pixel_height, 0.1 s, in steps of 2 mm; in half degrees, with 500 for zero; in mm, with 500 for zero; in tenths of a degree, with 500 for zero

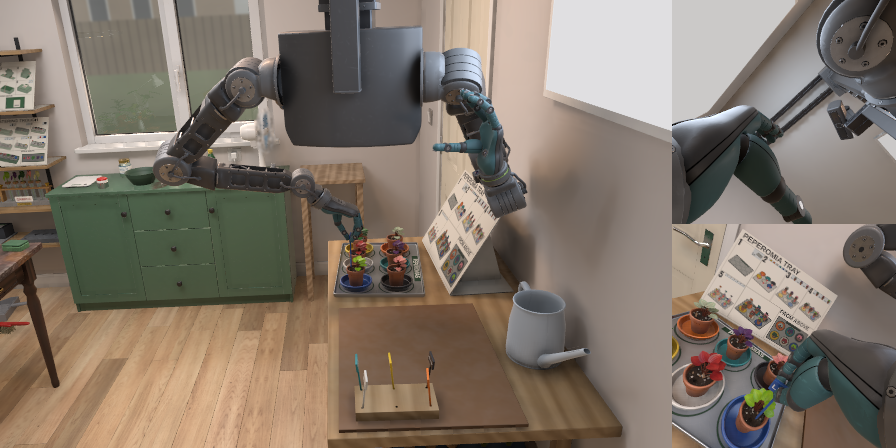R 15 611 1505, 13 99 6, 99 -13 2, 0, tips 15 39 124, 21 56 125, 4 54 126, -13 50 121. L 225 206 1091, -88 -42 -22, -44 89 7, 96, tips 15 12 123, 21 -106 124, 4 -106 125, -13 -107 122. Base. Camera 1688, -2 36 93, 100 4 0

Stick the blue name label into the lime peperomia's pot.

R349237535503496500499t501507498i500496499m500497499r500500500 L451121741 B500500500
